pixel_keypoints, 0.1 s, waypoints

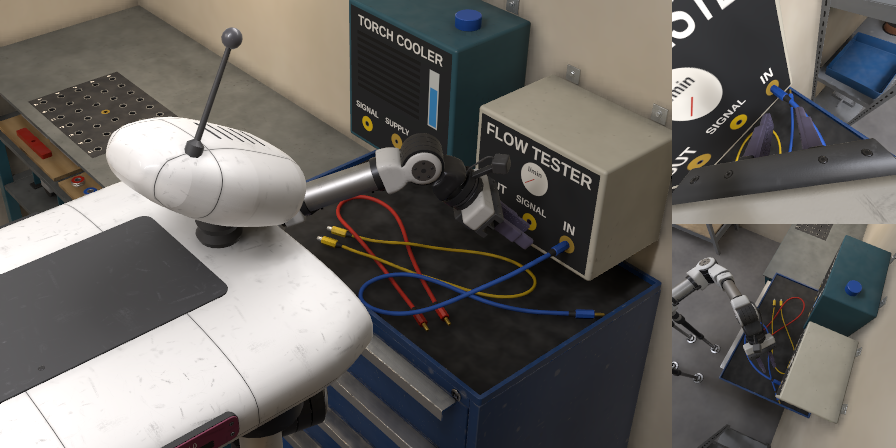R 308 15 1693, 77 52 36, -2 58 -81, 32. Base. Camera 2143, -2 -81 -58

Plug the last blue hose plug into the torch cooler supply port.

R626463520679513511677541512 B500500500
